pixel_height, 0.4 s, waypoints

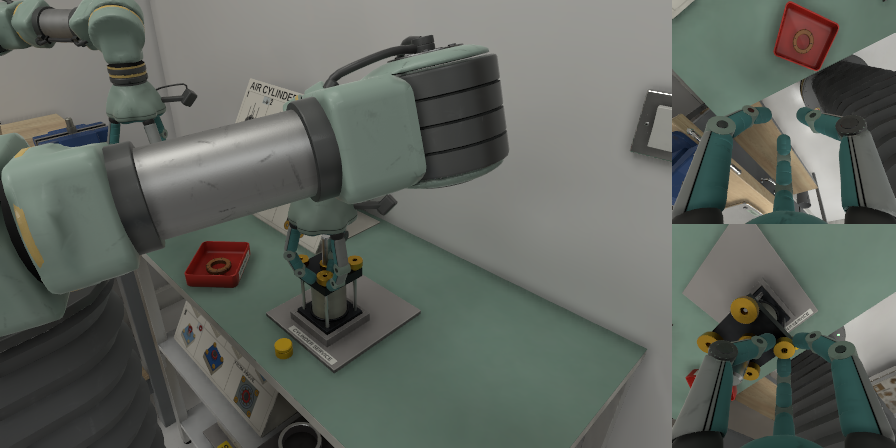R -27 434 597, 0 100 0, -49 -1 -87, 24, tips 0 -20 146, 18 10 147, -18 10 146. L -347 347 823, 0 100 -1, 70 0 -71, 34, tips 0 25 146, 21 -13 147, -22 -13 147. Base. Camera 566, -1 50 86, 100 3 0

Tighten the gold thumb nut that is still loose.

R324274132501516500483t500507497i490494496m508495496 L148164219500500500501t500500501i500500500m500500500 B500501500
